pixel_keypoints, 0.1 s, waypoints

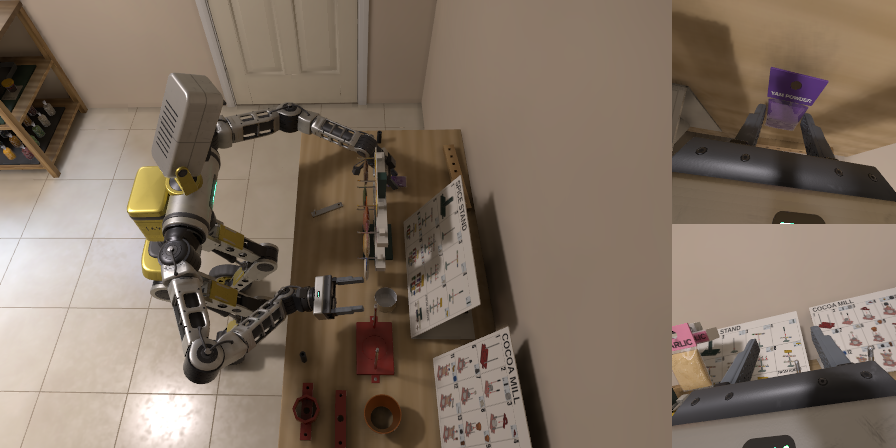R 62 188 1267, 95 -13 -27, -3 84 -54, 72. L 210 -159 1710, 53 47 70, 4 -84 54, 50. Base. Camera 1402, -4 -54 -84

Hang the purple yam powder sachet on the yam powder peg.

R480609499522580500522627500 L540402496556421495556440499 B500500500
